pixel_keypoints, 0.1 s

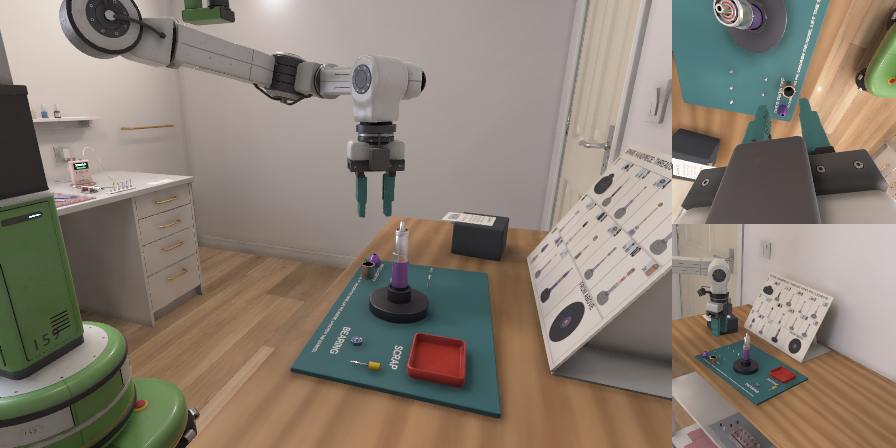R 71 -28 712, 1 96 30, -100 3 -8, 37. Base. Camera 340, 0 -96 -29

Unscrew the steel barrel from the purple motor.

R543355463557459445527456483 B500500500
